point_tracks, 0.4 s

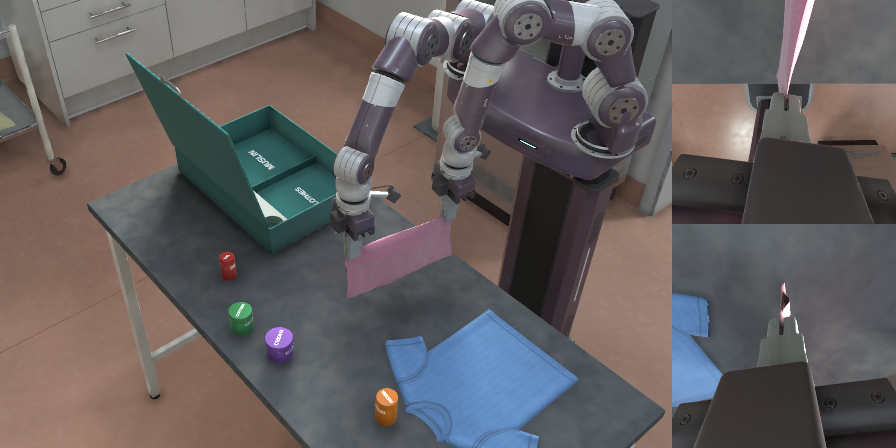R 35 58 1685, 0 77 64, -49 -56 67, 2. L 252 -24 1776, -3 73 69, -49 -61 62, 2. Base. Camera 1317, 0 -75 -66
0: (352.1, 206.1, 1.608)
1: (354.0, 253.1, 1.678)
2: (348.7, 247.1, 1.692)
10: (454.1, 171.0, 1.693)
11: (444.2, 209.2, 1.783)
12: (449.9, 215.1, 1.769)
base: (0.000, 0.000, 0.000)

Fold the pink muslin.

0: (339.1, 210.2, 1.649)
1: (345.7, 257.3, 1.713)
2: (340.7, 252.2, 1.728)
10: (440.3, 174.0, 1.736)
11: (433.5, 213.5, 1.821)
12: (439.2, 218.7, 1.807)
